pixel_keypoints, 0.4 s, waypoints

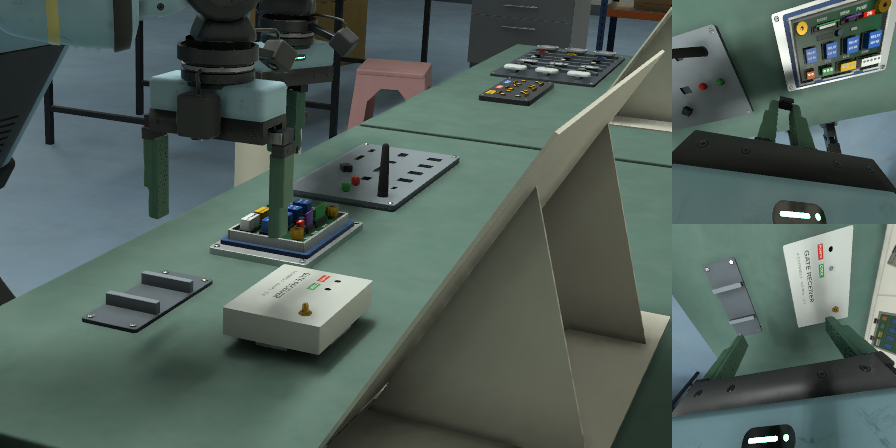R -106 -10 1003, -4 95 30, 92 15 -35, 109. L -64 -101 1374, -5 95 30, -75 16 -64, 17. Base. Camera 412, 5 -95 -30

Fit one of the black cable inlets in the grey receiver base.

R382285500 L431253469424405471431401468 B500500500
